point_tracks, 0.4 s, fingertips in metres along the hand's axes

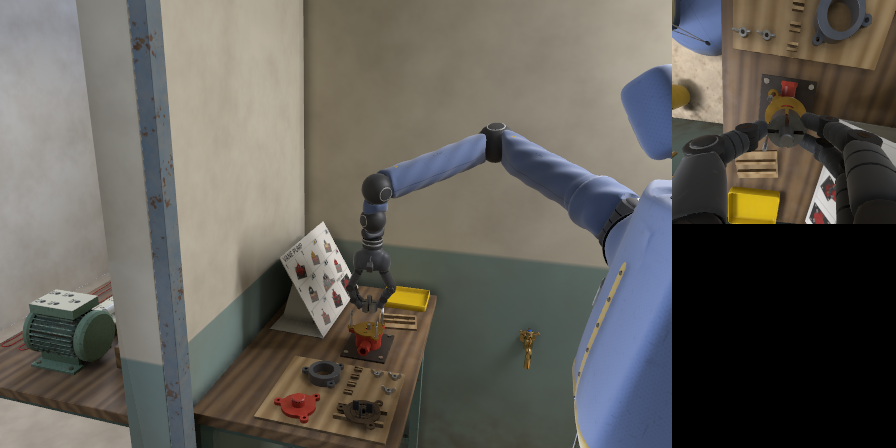R 105 237 1624, -1 95 30, -98 -7 19, 40, tips 0 -31 176, 15 31 178, -15 31 178. Base. Camera 882, 1 -95 -30
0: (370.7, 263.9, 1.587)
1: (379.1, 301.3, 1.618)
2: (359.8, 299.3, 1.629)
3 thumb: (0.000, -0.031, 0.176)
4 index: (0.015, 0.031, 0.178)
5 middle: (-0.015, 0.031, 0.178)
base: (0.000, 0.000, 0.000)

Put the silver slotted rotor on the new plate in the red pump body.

0: (370.1, 274.2, 1.613)
1: (375.8, 310.6, 1.644)
2: (361.8, 308.6, 1.656)
3 thumb: (0.000, -0.012, 0.170)
4 index: (0.015, 0.016, 0.174)
5 middle: (-0.015, 0.016, 0.174)
base: (0.000, 0.000, -0.001)
